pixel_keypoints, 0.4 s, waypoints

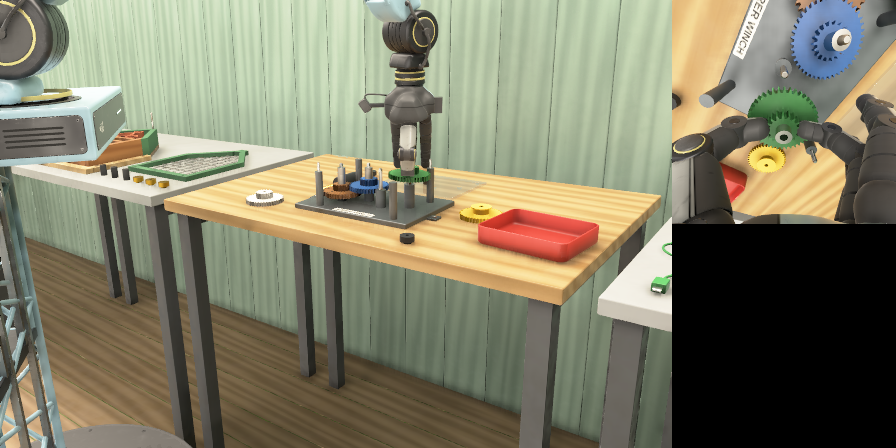R 152 -111 1307, 3 94 34, 17 -34 93, 30, tips 0 -28 157, 30 94 176, 0 25 159, -30 95 176. Base. Camera 387, -3 -95 -30

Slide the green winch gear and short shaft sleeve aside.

R572341503571430508572424497t500504498i500500500m500494497r500500500 B500500500
